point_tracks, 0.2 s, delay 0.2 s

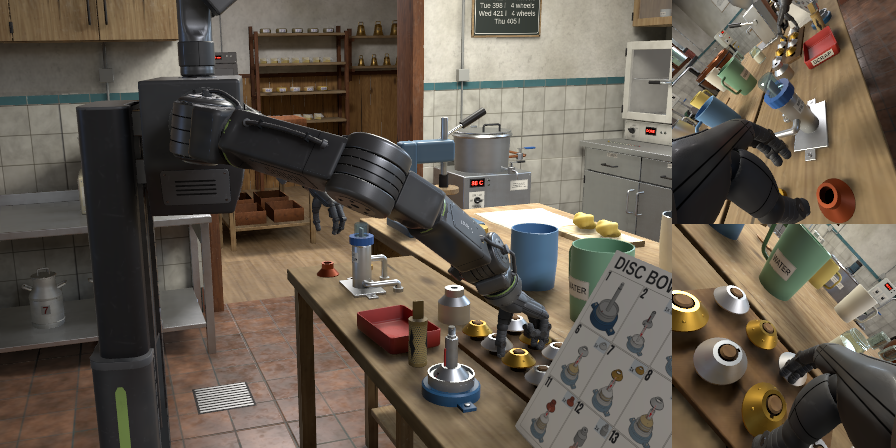R 316 211 1241, 2 97 23, 89 -12 43, 65, tips 13 0 104, 20 78 105, 5 78 105, -8 34 55, -18 33 50. L -22 11 1828, 2 97 23, -78 -12 61, 44, tips 13 -11 105, 20 -68 106, 5 -68 105, -9 -34 56, -18 -33 50. Base. Camera 546, -2 -97 -23
0: (521.5, 278.9, 1.213)
1: (499.1, 350.3, 1.222)
2: (537.8, 340.9, 1.259)
3: (0.013, 0.000, 0.104)
4: (0.020, 0.078, 0.105)
5: (0.005, 0.078, 0.105)
6: (-0.008, 0.034, 0.055)
7: (-0.018, 0.033, 0.050)
10: (325.0, 180.7, 1.801)
11: (316.5, 225.8, 1.848)
12: (336.1, 229.0, 1.809)
13: (0.013, -0.011, 0.105)
14: (0.020, -0.068, 0.106)
15: (0.005, -0.068, 0.105)
16: (-0.009, -0.034, 0.056)
17: (-0.018, -0.033, 0.050)
base: (0.000, 0.000, 0.000)

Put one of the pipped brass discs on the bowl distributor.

0: (521.3, 290.8, 1.218)
1: (498.8, 361.9, 1.227)
2: (537.6, 352.2, 1.263)
6: (-0.009, 0.034, 0.055)
10: (324.9, 180.7, 1.801)
11: (316.4, 225.8, 1.848)
12: (336.1, 229.0, 1.809)
17: (-0.018, -0.033, 0.051)
